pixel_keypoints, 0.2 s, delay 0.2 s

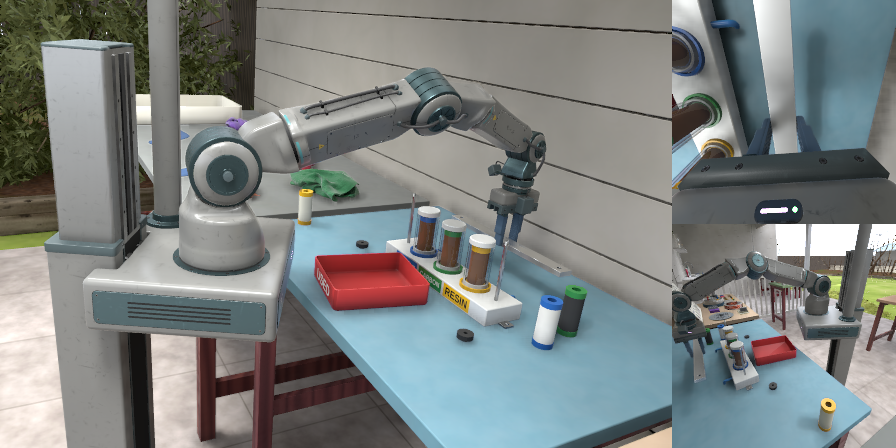R 399 35 1343, -9 94 34, 89 -8 46, 34. Base. Camera 557, 7 -94 -34

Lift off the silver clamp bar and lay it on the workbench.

R676492522659564523673560520
